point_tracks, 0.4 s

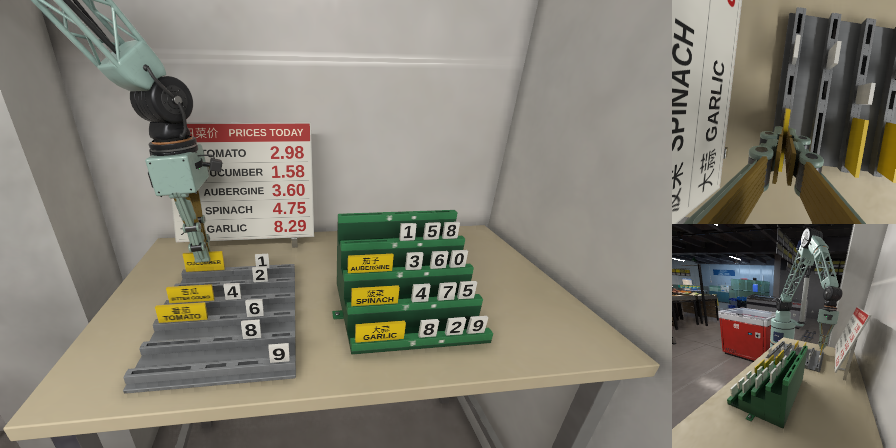R -318 66 784, 6 91 42, 12 41 -90, 5. Base. Camera 456, 1 -91 -41
0: (188.6, 203.7, 0.734)
1: (202.2, 248.2, 0.795)
2: (199.7, 253.3, 0.773)
base: (0.000, 0.000, 0.000)

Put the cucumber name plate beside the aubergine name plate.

0: (192.4, 170.3, 0.698)
1: (206.0, 220.0, 0.757)
2: (203.9, 223.7, 0.739)
